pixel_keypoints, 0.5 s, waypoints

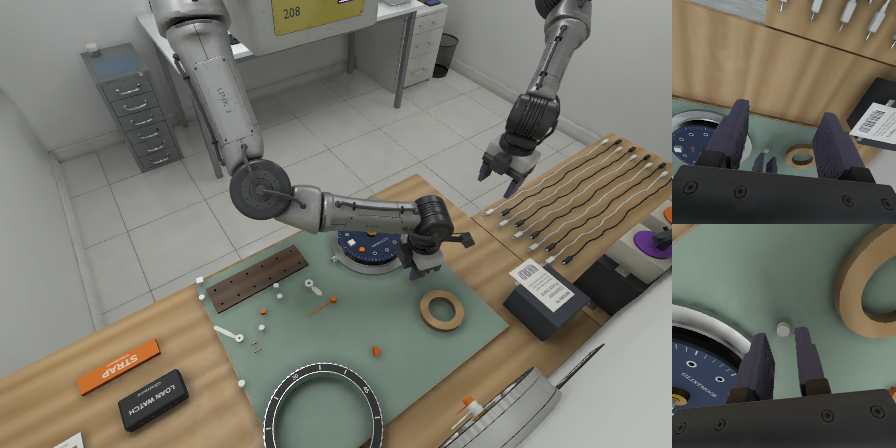R 181 103 828, -2 64 77, 32 73 -60, 23. L 374 -96 826, -1 64 77, 63 60 -49, 60. Base. Camera 756, 2 -64 -77

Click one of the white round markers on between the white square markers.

R584530530570564526579585527 L681373500 B500500500
